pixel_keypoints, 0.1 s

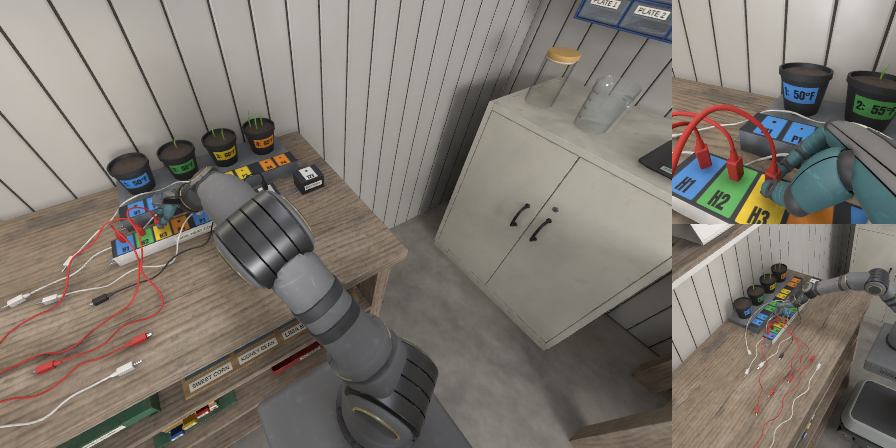R -410 -4 699, -57 75 35, -51 -65 57, 0, tips 16 31 104, 13 51 105, 5 37 56. Base. Head -30 49. Camera 571, 0 -66 -75

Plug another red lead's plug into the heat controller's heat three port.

R345434498327502492324488504t496488501i500508500m500499506 B500500500
